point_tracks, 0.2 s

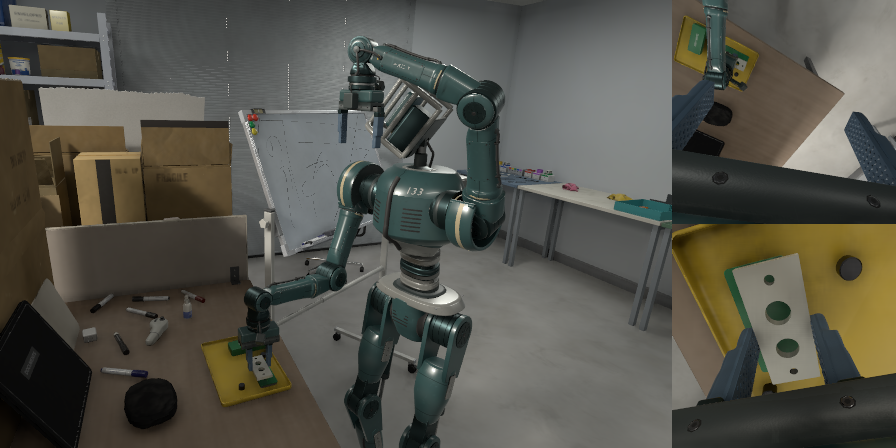R -225 411 1265, -3 96 28, -90 10 -43, 44. L 57 -208 1074, -4 96 28, 66 24 -71, 110. Base. Camera 809, 4 -96 -28
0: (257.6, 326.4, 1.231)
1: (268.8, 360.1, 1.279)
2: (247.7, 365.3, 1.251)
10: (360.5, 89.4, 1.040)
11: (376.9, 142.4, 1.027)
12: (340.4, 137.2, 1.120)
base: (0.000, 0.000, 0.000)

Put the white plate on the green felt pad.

0: (260.7, 326.0, 1.242)
1: (270.2, 359.9, 1.287)
2: (252.4, 364.2, 1.264)
10: (360.5, 89.5, 1.039)
11: (376.8, 142.5, 1.027)
12: (340.3, 137.3, 1.119)
